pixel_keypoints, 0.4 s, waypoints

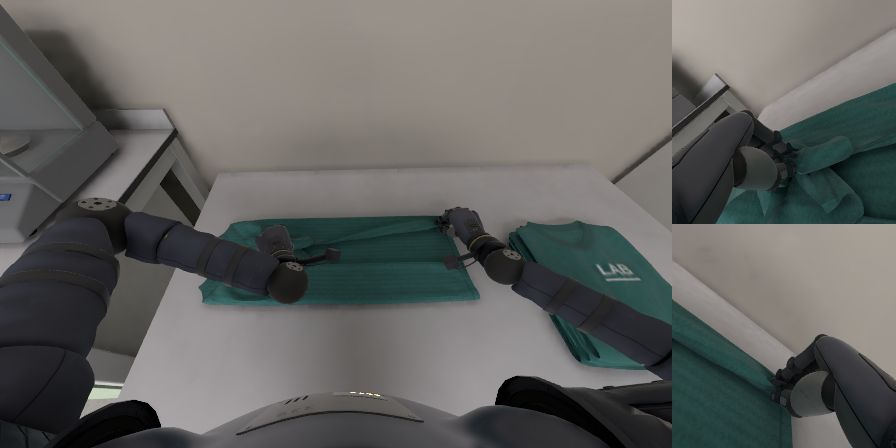R 312 0 668, -8 6 99, -11 -99 6, 0, tips 15 38 125, 22 52 126, 3 50 127, -13 47 121, -28 48 109. L -146 57 611, -18 26 95, 38 91 -18, 0, tips 16 -41 125, 24 -54 127, 3 -51 126, -13 -47 121, -28 -49 109. Base. Head -3 52. Camera 550, 0 -62 -78

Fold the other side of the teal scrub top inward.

R628484497604509488602495497t500491499i499512499m501515499r500520501l498520501 L442503509450539489446524503t499512499i497488500m500484501r499481501l499480501 B500500500 E499500
